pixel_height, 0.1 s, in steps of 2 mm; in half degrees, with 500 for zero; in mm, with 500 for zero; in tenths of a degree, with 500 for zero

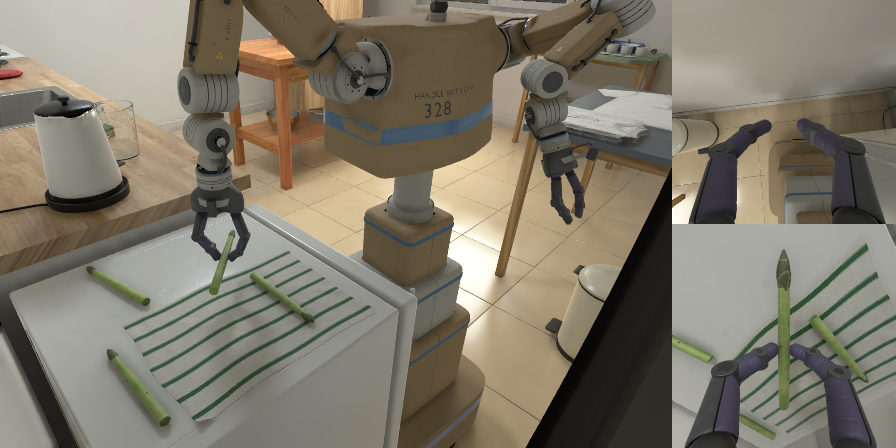R -204 481 700, 0 100 0, 100 0 -2, 11, tips 0 -14 145, 0 13 146. L 533 472 861, 32 86 -39, -77 0 -64, 29, tips 0 23 146, 0 -23 147. Base. Camera 1409, 1 51 86, 100 -2 0

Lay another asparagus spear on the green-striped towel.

R234259464499474500489t500508497i500489495 L572213469i500500500 B500500500
